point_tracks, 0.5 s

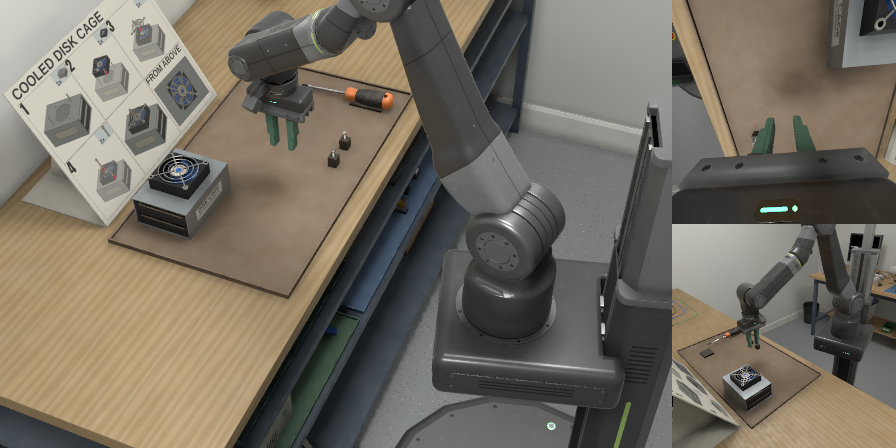R -96 -154 1893, 3 71 70, -91 -27 31, 26. Base. Camera 1317, -3 -71 -70
0: (278.2, 87.0, 1.808)
1: (293.8, 142.4, 1.885)
2: (271.6, 136.3, 1.900)
base: (0.000, 0.000, 0.000)

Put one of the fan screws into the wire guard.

0: (327.9, 85.4, 1.845)
1: (341.4, 139.8, 1.922)
2: (319.3, 133.8, 1.937)
